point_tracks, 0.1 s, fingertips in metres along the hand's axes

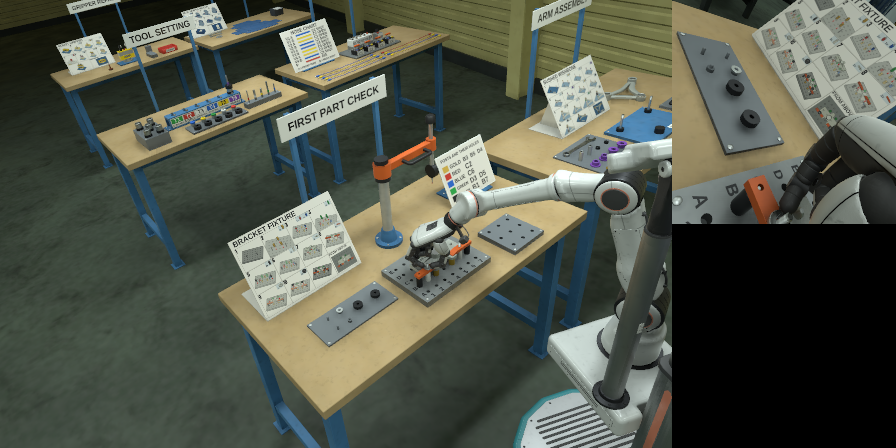R 309 149 1687, 10 80 59, -96 -7 26, 7, tips 24 45 155, 25 83 157, 9 64 89, -14 60 80, -31 59 73. Base. Camera 1211, -14 -81 -57
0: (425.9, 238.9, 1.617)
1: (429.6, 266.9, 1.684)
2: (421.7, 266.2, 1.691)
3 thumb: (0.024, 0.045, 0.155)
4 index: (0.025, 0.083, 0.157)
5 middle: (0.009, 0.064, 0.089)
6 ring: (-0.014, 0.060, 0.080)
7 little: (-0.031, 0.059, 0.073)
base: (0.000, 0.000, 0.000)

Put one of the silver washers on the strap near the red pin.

0: (425.9, 239.0, 1.617)
1: (428.7, 266.9, 1.685)
2: (422.8, 266.3, 1.690)
3 thumb: (0.025, 0.047, 0.154)
4 index: (0.026, 0.081, 0.156)
6 ring: (-0.014, 0.061, 0.079)
7 little: (-0.030, 0.059, 0.073)
